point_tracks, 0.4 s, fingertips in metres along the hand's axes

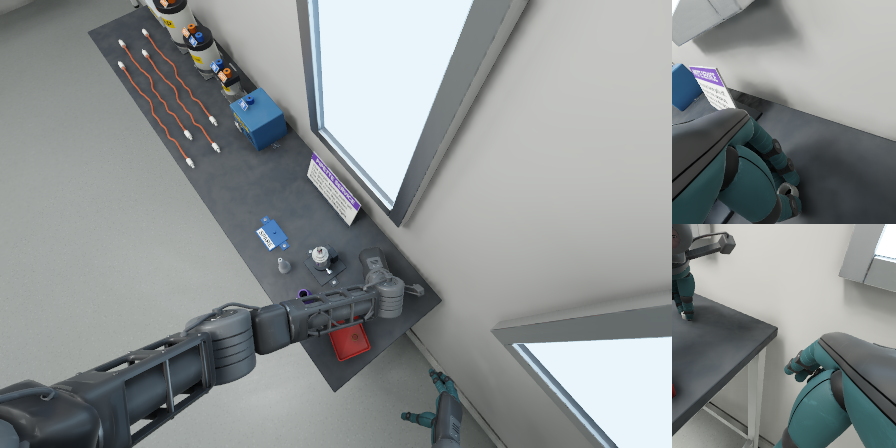R 198 401 773, -32 8 94, 65 -71 28, 96, tips 15 -12 123, 21 106 124, 4 106 125, -13 107 122. L 107 124 937, 1 34 94, 19 92 -34, 10, tips 15 -31 125, 23 -54 126, 5 -59 125, -10 -40 60. Base. Camera 933, 0 -36 -93
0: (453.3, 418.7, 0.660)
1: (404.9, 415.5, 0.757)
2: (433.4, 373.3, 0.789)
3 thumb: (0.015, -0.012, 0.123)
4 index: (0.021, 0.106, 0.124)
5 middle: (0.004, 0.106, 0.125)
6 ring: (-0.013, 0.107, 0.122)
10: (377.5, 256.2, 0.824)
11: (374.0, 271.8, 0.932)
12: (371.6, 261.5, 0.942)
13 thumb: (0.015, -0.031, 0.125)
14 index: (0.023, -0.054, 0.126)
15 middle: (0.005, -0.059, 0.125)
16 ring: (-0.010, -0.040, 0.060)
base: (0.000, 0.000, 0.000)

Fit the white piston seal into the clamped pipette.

0: (453.2, 418.7, 0.660)
1: (404.8, 415.6, 0.757)
2: (433.3, 373.3, 0.789)
10: (377.0, 256.5, 0.826)
11: (373.5, 272.3, 0.933)
12: (370.9, 261.2, 0.944)
13 thumb: (0.015, -0.029, 0.125)
14 index: (0.023, -0.057, 0.126)
15 middle: (0.005, -0.061, 0.126)
16 ring: (-0.010, -0.041, 0.061)
